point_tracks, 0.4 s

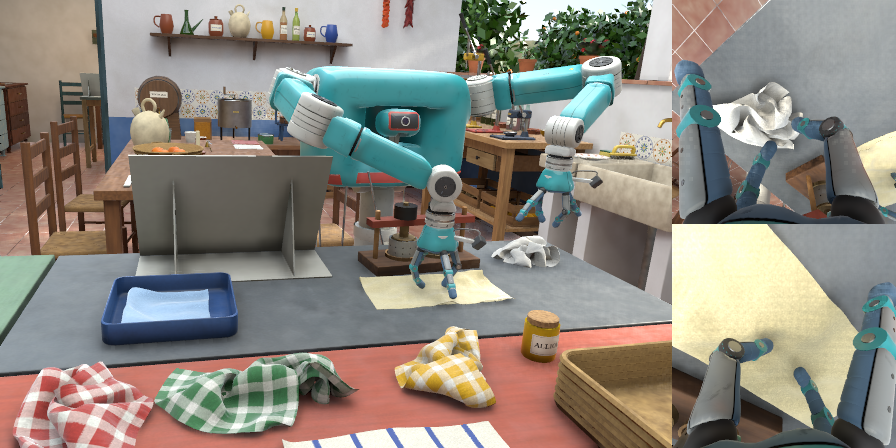R 206 123 1215, -5 96 27, -97 2 -23, 37, tips 0 -25 123, 96 0 109, 0 25 123, -96 0 108. L 516 -9 1390, -6 95 29, 42 29 -86, 27, tips 0 20 123, 95 0 110, 0 -20 123, -96 0 109. Base. Camera 452, 4 -96 -26
0: (438.0, 226.9, 1.182)
1: (445.1, 280.9, 1.221)
2: (420.1, 281.9, 1.208)
3: (0.000, -0.025, 0.123)
4: (0.096, 0.000, 0.109)
5: (0.000, 0.025, 0.123)
6: (-0.096, 0.000, 0.108)
10: (556.5, 170.5, 1.355)
11: (555.5, 222.0, 1.370)
12: (541.0, 216.5, 1.410)
13: (0.000, 0.020, 0.123)
14: (0.095, 0.000, 0.110)
15: (0.000, -0.020, 0.123)
16: (-0.096, 0.000, 0.109)
base: (0.000, 0.000, 0.000)

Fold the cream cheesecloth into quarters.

0: (437.4, 232.7, 1.187)
1: (444.4, 286.3, 1.225)
2: (419.5, 287.4, 1.212)
3: (0.000, -0.026, 0.123)
4: (0.097, 0.000, 0.109)
10: (556.5, 170.5, 1.355)
11: (555.6, 222.0, 1.370)
12: (541.0, 216.5, 1.410)
13: (0.000, 0.021, 0.123)
14: (0.096, 0.000, 0.108)
15: (0.000, -0.021, 0.123)
16: (-0.096, 0.000, 0.108)
